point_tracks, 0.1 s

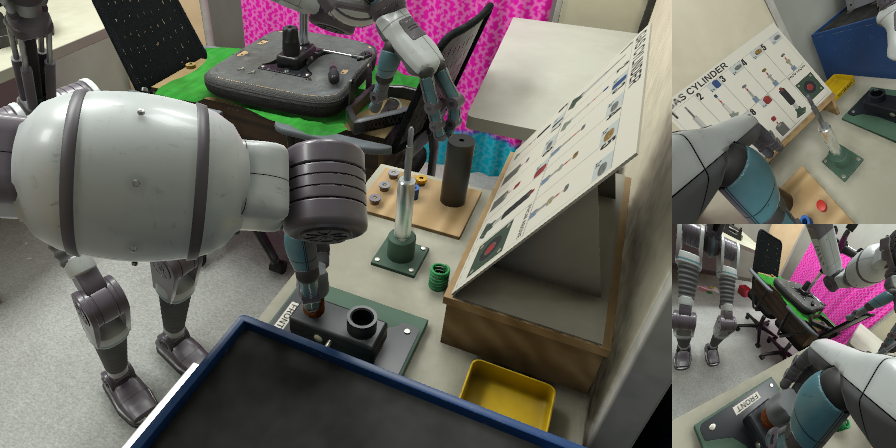R -33 74 744, 1 79 61, -2 -61 79, 59, tips 22 19 153, 30 98 154, 6 99 154. L 124 -185 928, 1 79 62, -74 -41 53, 119, tips 21 13 152, 30 -130 154, 6 -130 154. Base. Camera 637, -1 -78 -62
0: (307.6, 206.5, 0.671)
1: (310.3, 297.8, 0.713)
2: (311.2, 258.0, 0.776)
3: (0.022, 0.019, 0.153)
4: (0.030, 0.098, 0.154)
5: (0.006, 0.099, 0.154)
10: (412.9, 46.2, 0.853)
11: (375.6, 103.4, 0.965)
12: (441.4, 128.2, 0.891)
13: (0.021, 0.013, 0.152)
14: (0.030, -0.130, 0.154)
15: (0.006, -0.130, 0.154)
base: (0.000, 0.000, 0.000)

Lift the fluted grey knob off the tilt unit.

0: (306.7, 206.1, 0.669)
1: (300.1, 293.5, 0.718)
2: (321.8, 260.0, 0.769)
3: (0.022, 0.022, 0.153)
4: (0.030, 0.093, 0.154)
5: (0.006, 0.094, 0.154)
10: (412.7, 46.2, 0.853)
11: (375.5, 103.3, 0.965)
12: (441.3, 128.2, 0.891)
